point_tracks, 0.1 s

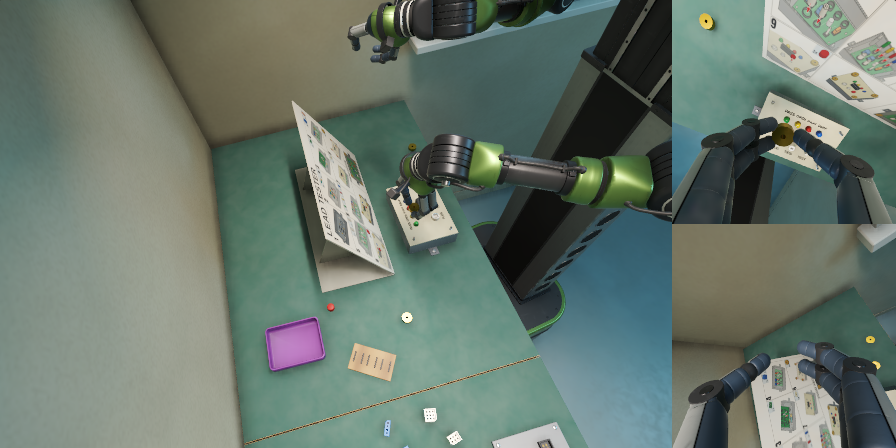R 69 -387 851, -31 -5 95, 93 20 32, 29, tips 0 -23 145, 12 23 147, -12 22 147. L 182 -43 899, 9 53 84, -56 -67 48, 17, tips 0 18 145, 12 -15 147, -12 -16 146. Base. Camera 926, -9 -52 -85
0: (390.5, 24.4, 0.737)
1: (356.1, 44.5, 0.844)
2: (376.0, 52.0, 0.859)
3: (0.000, -0.023, 0.145)
4: (0.012, 0.023, 0.147)
5: (-0.012, 0.022, 0.147)
10: (417.7, 171.9, 0.798)
11: (407.8, 199.7, 0.908)
12: (418.2, 209.9, 0.890)
13: (0.000, 0.018, 0.145)
14: (0.012, -0.015, 0.147)
15: (-0.012, -0.016, 0.146)
base: (0.000, 0.000, 0.000)

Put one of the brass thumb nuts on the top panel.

0: (390.4, 24.5, 0.737)
1: (356.1, 44.6, 0.843)
2: (375.9, 52.0, 0.859)
5: (-0.012, 0.023, 0.147)
10: (427.0, 152.5, 0.856)
11: (418.5, 182.3, 0.963)
12: (424.5, 187.9, 0.953)
13: (0.000, 0.014, 0.144)
14: (0.012, -0.012, 0.146)
15: (-0.012, -0.013, 0.146)
